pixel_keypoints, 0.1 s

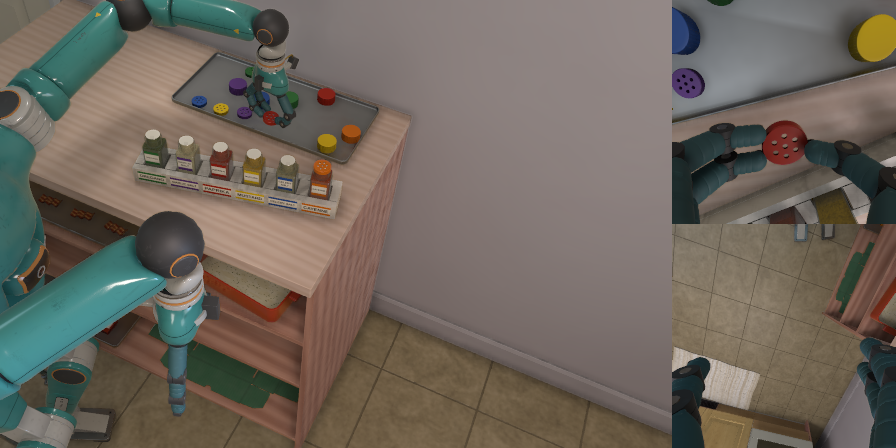R -197 174 882, -8 65 76, 5 -76 65, 126, tips 0 -75 146, 12 74 147, -12 74 147. L -148 -238 1481, -8 65 76, 75 54 -39, 29, tips 0 25 130, 12 -22 130, -12 -21 130. Base. Camera 1947, 8 -65 -76

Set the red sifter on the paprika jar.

R345617500 L420276466426349469416337467t500495498i500506498m500504498 B500500500
